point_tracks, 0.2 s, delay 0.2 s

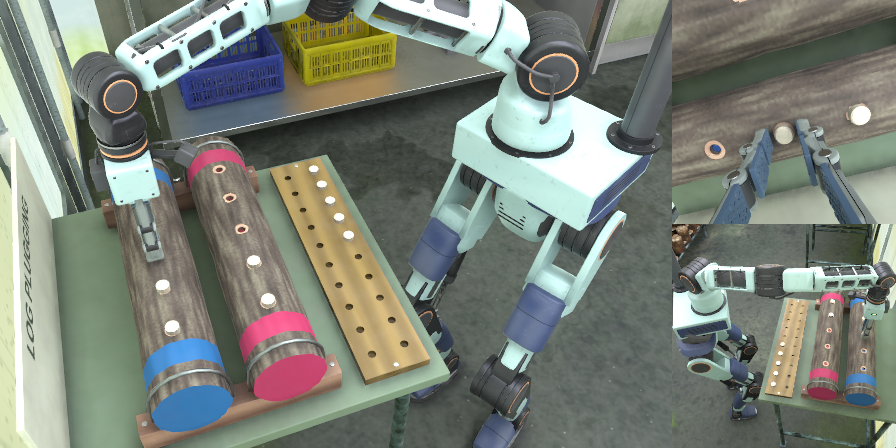R -286 25 1002, -1 70 71, 34 67 -66, 29. Base. Camera 887, 0 -70 -71
0: (133.7, 181.1, 0.917)
1: (147.8, 228.5, 1.018)
2: (152.7, 250.3, 0.986)
base: (0.000, 0.000, 0.000)

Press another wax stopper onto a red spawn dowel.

0: (144.7, 167.9, 0.911)
1: (158.2, 216.5, 1.013)
2: (163.7, 239.3, 0.978)
